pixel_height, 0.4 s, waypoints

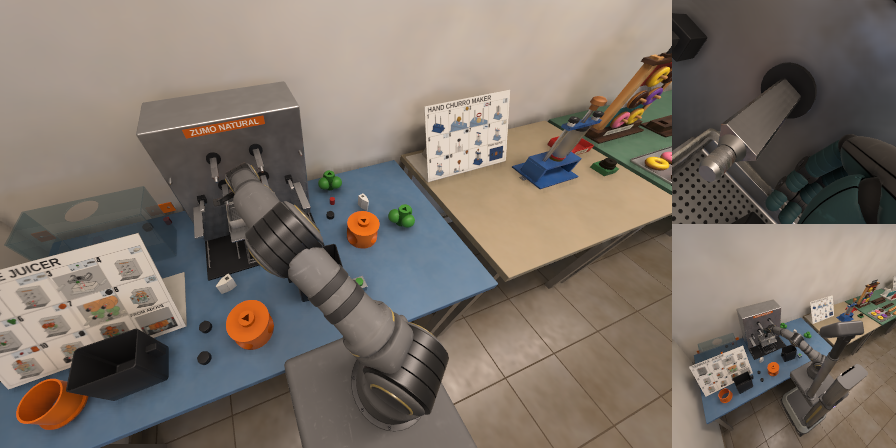R -270 594 585, -2 100 6, -34 -6 94, 17, tips 12 24 104, 18 54 105, 3 54 106. Base. Camera 784, 0 77 64, 100 0 0

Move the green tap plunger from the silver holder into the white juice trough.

R250203202500500500524t500488500i500512500m500512500 B500500500
